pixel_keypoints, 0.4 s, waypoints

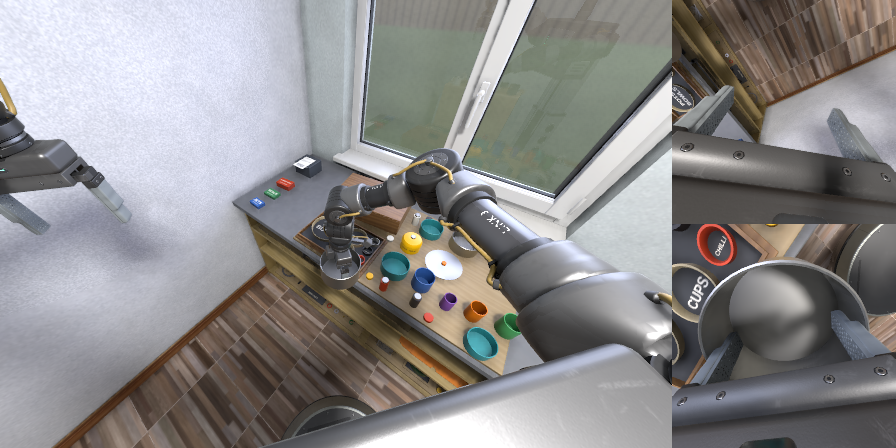R 14 150 786, 1 70 71, 23 69 -68, 104. L -414 -7 363, 0 69 72, -98 16 -15, 110. Base. Camera 778, 0 -69 -72

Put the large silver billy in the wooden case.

R494535518488545518502590517 L167389499 B500500500
